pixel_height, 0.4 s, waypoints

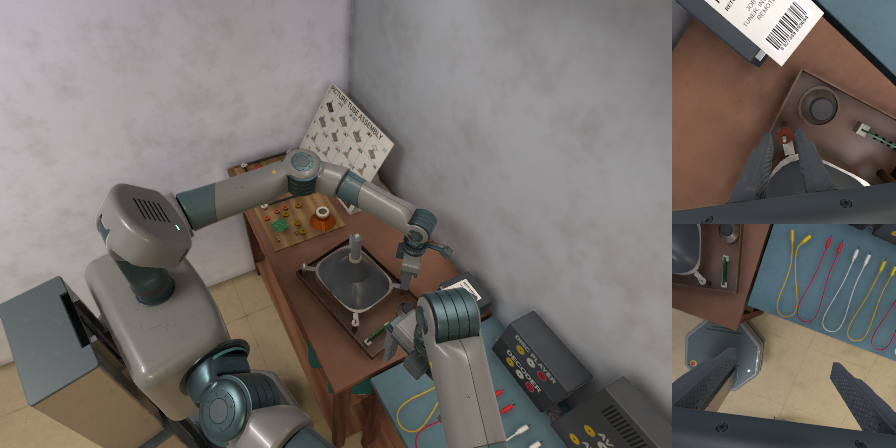R 161 766 269, 0 100 0, 63 0 -78, 128. L 230 1059 679, 0 100 0, -27 0 -96, 30. Base. Camera 1144, 1 76 65, 100 -2 0

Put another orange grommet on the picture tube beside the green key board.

R415382379 L392254156500497501500 B500500500
